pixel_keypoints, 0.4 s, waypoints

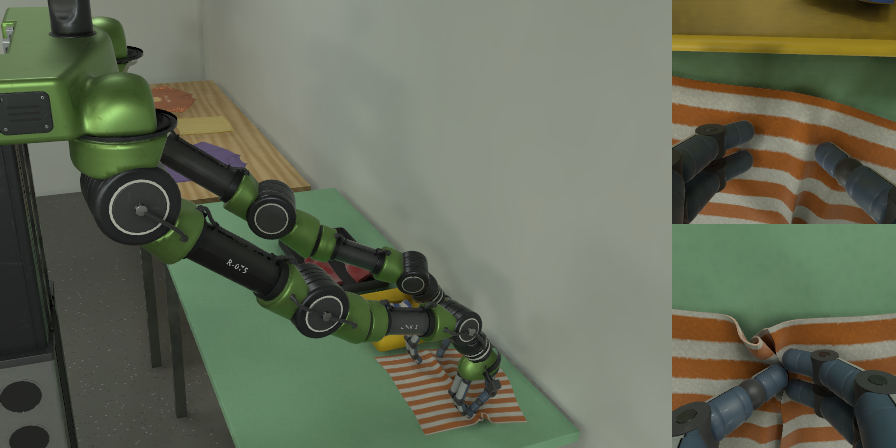R 287 393 1531, -8 91 41, -94 6 -34, 0, tips 0 -6 142, 12 7 144, -12 8 144. L 219 306 1696, -7 91 41, 94 -7 32, 43, tips 0 31 145, 12 -29 146, -12 -29 147. Base. Camera 1014, 3 -90 -43

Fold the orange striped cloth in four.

R641706501635775501627777501t500512494i500490496m500492497 L597626500605689501578695500t500500500i500500500m500500500 B500501500
